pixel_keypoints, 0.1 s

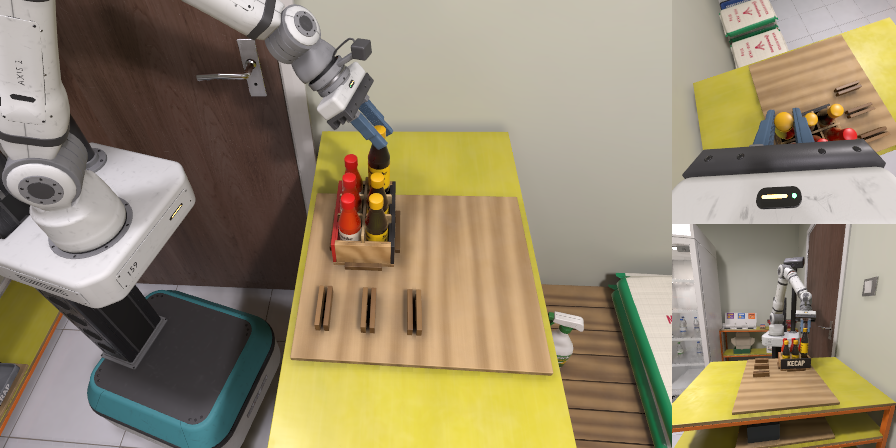R 81 -155 818, 67 63 39, -35 74 -58, 24. Base. Camera 1600, -7 -64 -77

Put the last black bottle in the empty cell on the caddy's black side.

R500314529545382519542392536 B500500500
